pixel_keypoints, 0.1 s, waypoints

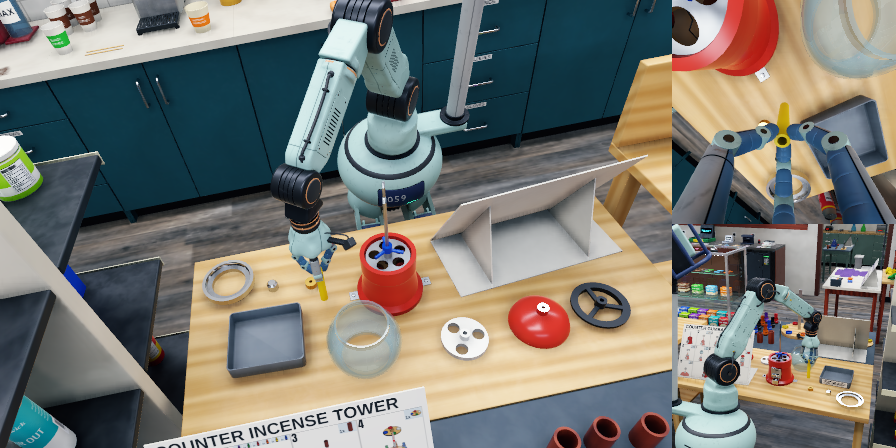R -41 103 1048, 12 69 71, -77 52 -37, 11, tips 0 -15 146, 11 6 146, -11 6 146. Base. Camera 939, -12 -70 -70

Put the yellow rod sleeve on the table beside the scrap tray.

R473528516486575514478583518t500519490i480485485m520484485 B500500500
